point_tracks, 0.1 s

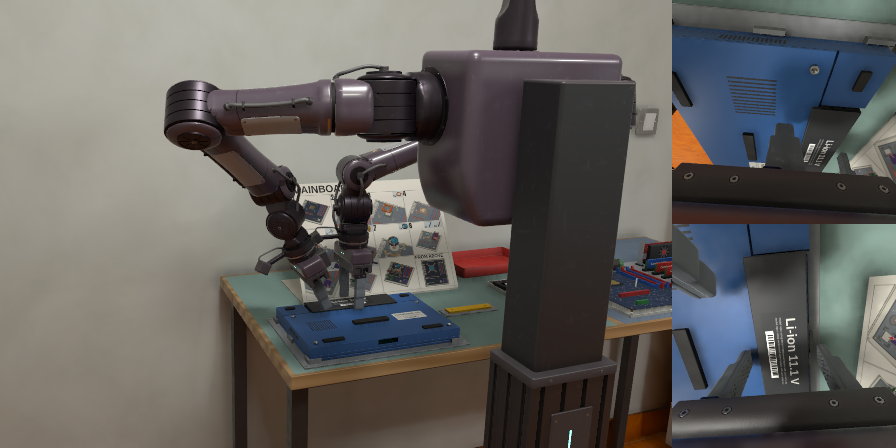R 34 165 1522, -2 97 24, -37 -23 90, 74. L -23 168 1433, 37 85 37, -36 -23 90, 0. Base. Camera 570, 2 -97 -24
0: (351.8, 245.2, 1.493)
1: (358.6, 303.6, 1.480)
2: (342.4, 289.8, 1.564)
10: (302.0, 254.8, 1.389)
11: (322.6, 300.5, 1.442)
12: (325.8, 303.7, 1.424)
base: (0.000, 0.000, 0.000)

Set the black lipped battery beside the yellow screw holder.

0: (351.4, 246.5, 1.493)
1: (354.7, 301.9, 1.497)
2: (345.4, 294.0, 1.546)
10: (302.1, 262.1, 1.393)
11: (322.5, 307.4, 1.446)
12: (325.8, 310.7, 1.428)
